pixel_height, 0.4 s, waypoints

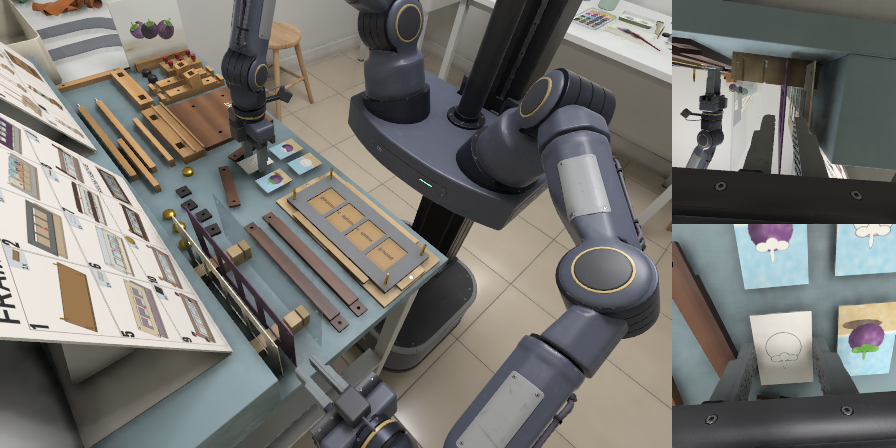R -148 610 698, 0 100 0, 67 0 -75, 49. L 2 563 193, -64 26 72, -74 3 -67, 16. Base. Camera 634, 5 77 64, 100 -7 0

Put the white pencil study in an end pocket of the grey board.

R259146072500500500495 L309369072 B500500500
